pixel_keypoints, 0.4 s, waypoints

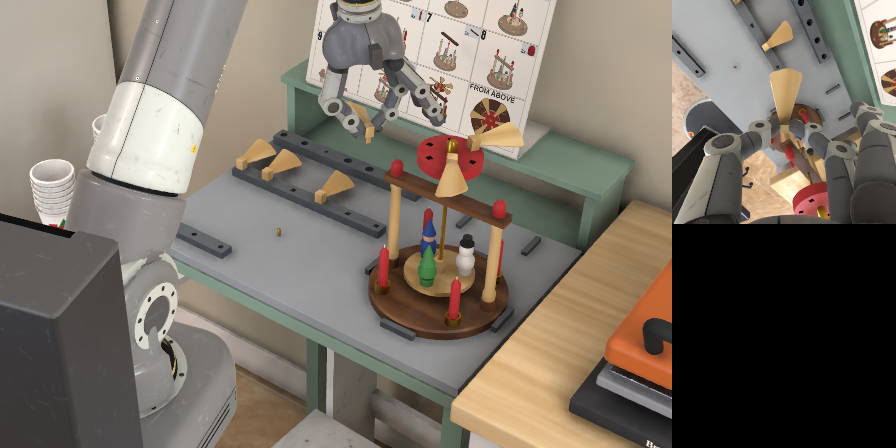R 46 -153 1637, 7 78 62, 94 -25 21, 9, tips 0 -17 176, 30 95 176, 0 16 178, -30 98 175. Camera 1095, 2 -81 -59

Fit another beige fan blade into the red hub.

R563217448559331452569322454t500508497i500500500m500489495r500500500
